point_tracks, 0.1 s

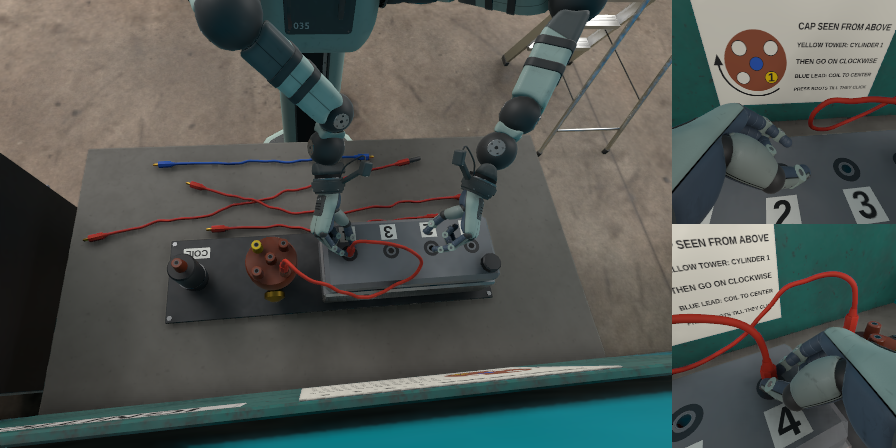R 23 48 725, 55 72 42, -64 69 -33, 2, tips 17 29 104, 14 49 105, 6 38 53, -9 35 47. L 191 30 715, -76 46 45, -34 -88 32, 15, tips 13 -20 105, 12 -59 105, 5 -36 62, -8 -34 55. Base. Camera 829, 7 -37 -92
0: (311.5, 202.2, 0.675)
1: (349.7, 243.1, 0.729)
2: (342.8, 250.8, 0.721)
3: (0.017, 0.029, 0.104)
4: (0.014, 0.049, 0.105)
5: (0.006, 0.038, 0.053)
6: (-0.009, 0.035, 0.047)
10: (490.4, 209.0, 0.661)
11: (428.3, 230.2, 0.721)
12: (435.9, 246.1, 0.710)
13: (0.013, -0.020, 0.105)
14: (0.012, -0.059, 0.105)
15: (0.005, -0.036, 0.062)
16: (-0.008, -0.034, 0.055)
base: (0.000, 0.000, 0.000)

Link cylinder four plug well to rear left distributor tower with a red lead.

0: (312.2, 203.0, 0.666)
1: (350.3, 243.9, 0.723)
2: (343.9, 251.1, 0.716)
3: (0.017, 0.060, 0.088)
4: (0.020, 0.020, 0.087)
6: (-0.009, 0.035, 0.048)
10: (490.9, 210.7, 0.661)
11: (428.8, 231.7, 0.721)
12: (436.3, 247.6, 0.710)
13: (0.012, -0.020, 0.105)
14: (0.012, -0.058, 0.105)
